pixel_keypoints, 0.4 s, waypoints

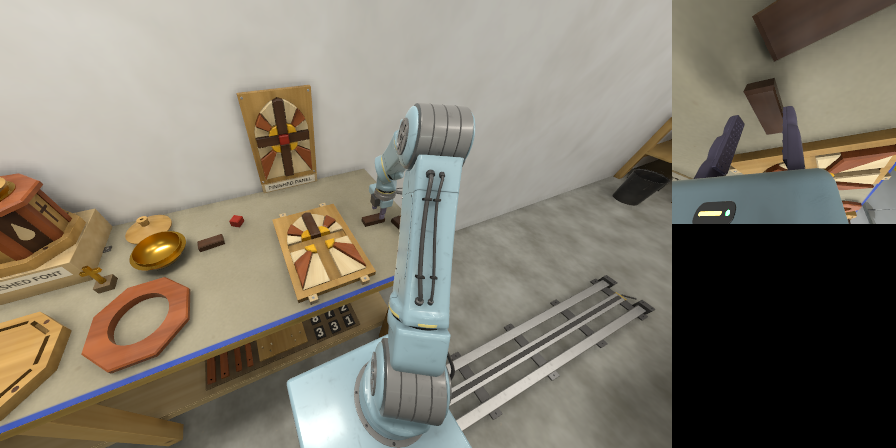R 162 -32 836, 1 71 70, 32 66 -68, 48. Base. Head -22 45. Camera 1457, 0 -71 -71

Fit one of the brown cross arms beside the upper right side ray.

R546450510537480509545498510 B500500500
